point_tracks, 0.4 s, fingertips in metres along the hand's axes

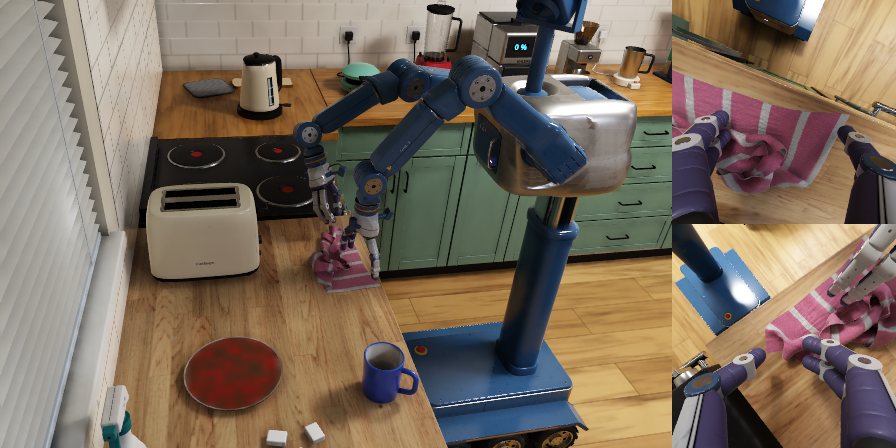R -7 -27 1653, 30 92 27, -41 37 -83, 40, tips 0 -29 145, 12 28 146, -12 28 146. L 63 89 1520, -7 83 55, 48 51 -71, 120, tips 0 69 145, 12 -68 147, -12 -68 147. Camera 931, 5 -84 -54
0: (319.3, 173.1, 1.621)
1: (336.8, 209.7, 1.677)
2: (328.0, 217.4, 1.628)
3 thumb: (0.000, -0.029, 0.145)
4 index: (0.012, 0.028, 0.146)
5 middle: (-0.012, 0.028, 0.146)
10: (364.0, 218.5, 1.454)
11: (374.0, 273.2, 1.471)
12: (345.9, 242.9, 1.570)
13 thumb: (0.000, 0.069, 0.145)
14 index: (0.012, -0.068, 0.147)
15 middle: (-0.012, -0.068, 0.147)

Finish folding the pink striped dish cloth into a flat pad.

0: (321.2, 174.5, 1.621)
1: (337.1, 211.7, 1.676)
2: (331.0, 218.2, 1.630)
3 thumb: (0.000, -0.025, 0.145)
4 index: (0.012, 0.024, 0.146)
5 middle: (-0.012, 0.024, 0.146)
10: (363.9, 218.6, 1.454)
11: (373.8, 273.2, 1.471)
12: (345.9, 243.0, 1.570)
13 thumb: (0.000, 0.068, 0.145)
15 middle: (-0.012, -0.068, 0.146)
